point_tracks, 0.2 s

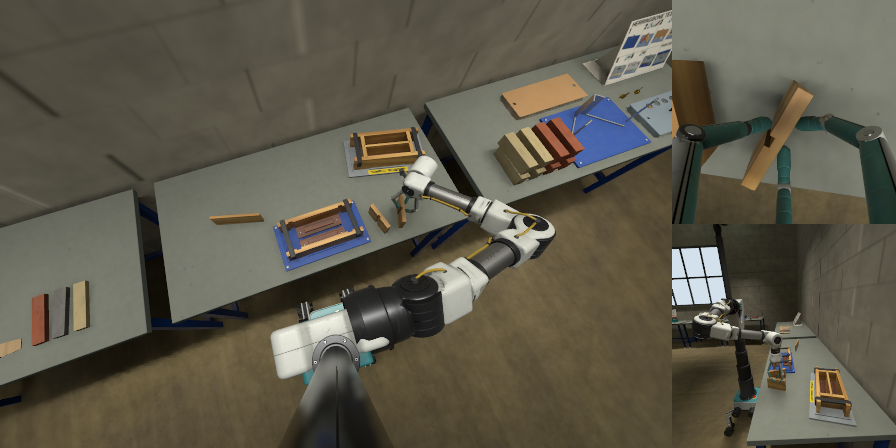R 302 -81 1197, 1 36 93, 100 0 -1, 30, tips 0 -22 201, 18 10 201, -19 11 201. Base. Camera 1155, -1 -36 -93
0: (409.5, 192.3, 1.085)
1: (397.0, 204.9, 1.198)
2: (408.3, 204.8, 1.197)
3: (0.000, -0.022, 0.201)
4: (0.018, 0.010, 0.201)
5: (-0.019, 0.011, 0.201)
base: (0.000, 0.000, 0.000)

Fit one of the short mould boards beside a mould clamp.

0: (409.5, 192.3, 1.085)
1: (399.3, 204.8, 1.197)
2: (406.1, 204.8, 1.197)
3: (0.000, -0.011, 0.200)
4: (0.008, 0.005, 0.200)
5: (-0.009, 0.005, 0.200)
